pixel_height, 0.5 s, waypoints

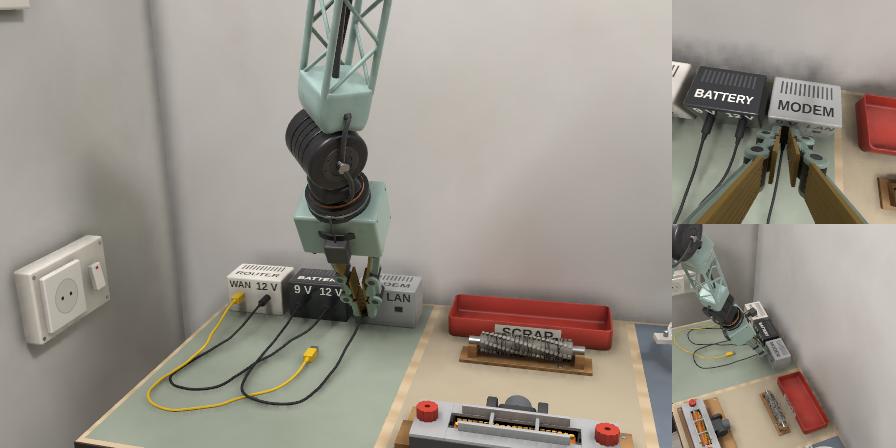R 30 469 1094, 15 86 49, 96 0 -29, 11. Camera 525, -1 29 96, 100 4 0

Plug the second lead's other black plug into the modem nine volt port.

R364300056500501500518
